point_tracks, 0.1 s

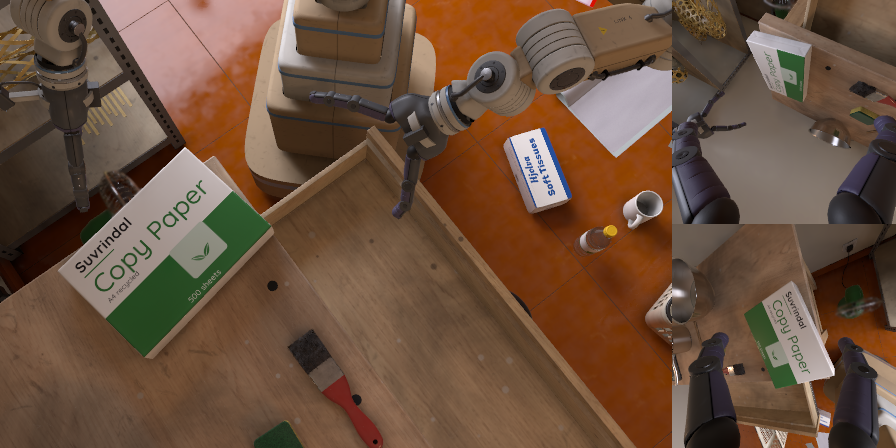R -361 -85 947, -15 66 73, -29 -74 61, 126, tips 0 -74 146, 0 74 147. L 21 -90 949, -77 34 54, 56 76 33, 126, tips 0 102 126, 0 -102 129. Camera 1323, 0 -23 -97
0: (65.6, 93.9, 0.860)
1: (81.4, 199.7, 0.903)
2: (75.2, 128.8, 0.992)
3: (0.000, -0.074, 0.146)
4: (0.000, 0.074, 0.147)
10: (421.4, 123.5, 0.884)
11: (378.2, 199.3, 0.973)
12: (320.3, 117.4, 0.925)
13: (0.000, 0.102, 0.126)
14: (0.000, -0.102, 0.129)

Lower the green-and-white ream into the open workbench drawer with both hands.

0: (50.3, 130.5, 0.848)
1: (75.1, 235.5, 0.891)
2: (48.7, 166.1, 0.973)
10: (411.9, 114.5, 0.886)
11: (371.4, 186.9, 0.982)
12: (306.5, 123.5, 0.902)
13: (0.000, 0.103, 0.126)
